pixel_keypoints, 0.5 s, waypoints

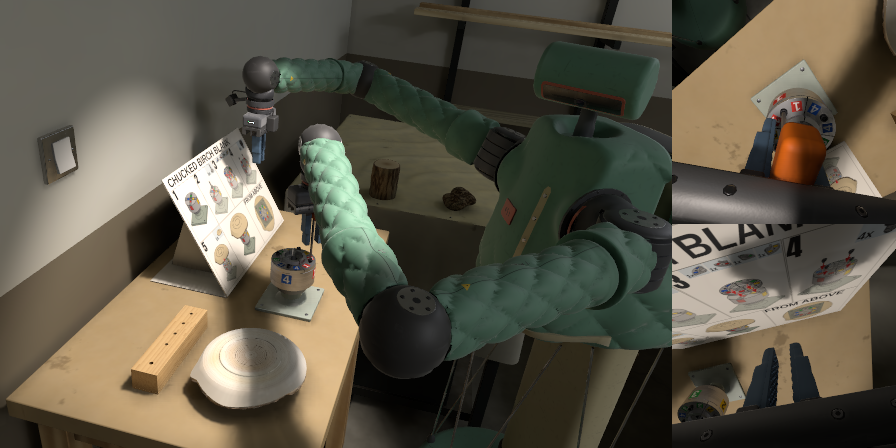R -199 -172 1406, -9 89 45, 24 -42 87, 14. L -51 30 1186, -10 89 45, -88 14 -46, 19. Camera 739, 10 -89 -45

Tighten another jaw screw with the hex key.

R423331500 L480435496475515496476509496
